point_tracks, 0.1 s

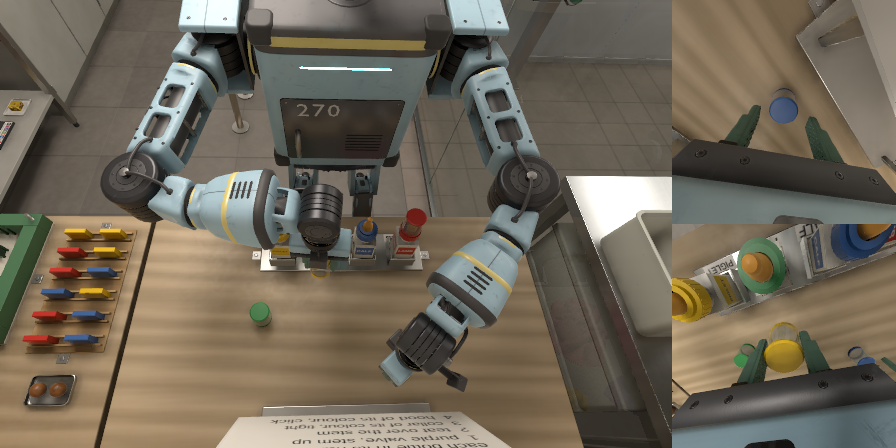R -33 83 755, -4 49 87, 100 9 0, 43. L 133 285 739, -3 48 88, -76 56 -34, 64. Base. Camera 863, 4 -48 -88
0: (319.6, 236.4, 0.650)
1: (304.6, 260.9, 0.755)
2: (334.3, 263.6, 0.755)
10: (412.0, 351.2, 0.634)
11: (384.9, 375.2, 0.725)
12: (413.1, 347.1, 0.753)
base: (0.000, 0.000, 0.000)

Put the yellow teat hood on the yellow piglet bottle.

0: (306.9, 215.0, 0.624)
1: (295.1, 243.8, 0.728)
2: (321.1, 245.4, 0.729)
10: (411.9, 350.9, 0.634)
11: (384.9, 375.0, 0.725)
12: (413.1, 346.9, 0.753)
